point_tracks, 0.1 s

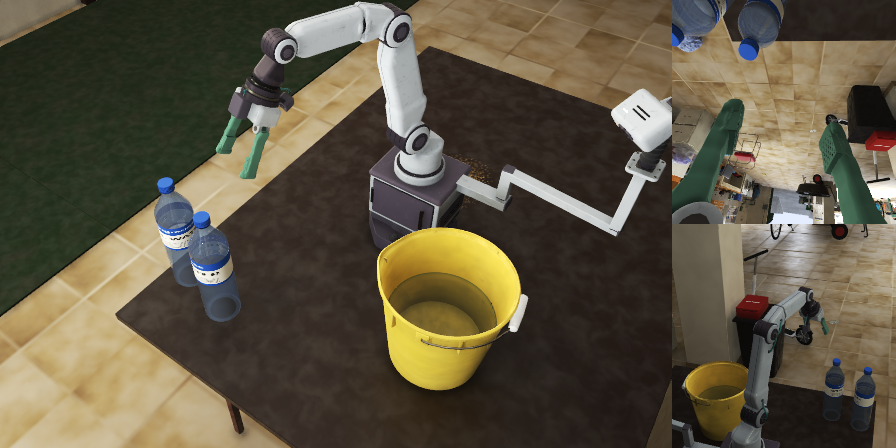R -180 -119 1090, -39 81 43, 59 58 -56, 72. Camera 1964, -1 -68 -73
0: (258.4, 98.1, 1.038)
1: (223.6, 144.7, 1.115)
2: (249.1, 171.2, 1.064)

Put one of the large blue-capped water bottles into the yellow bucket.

0: (249.0, 112.6, 1.075)
1: (216.4, 155.2, 1.155)
2: (237.9, 182.4, 1.101)
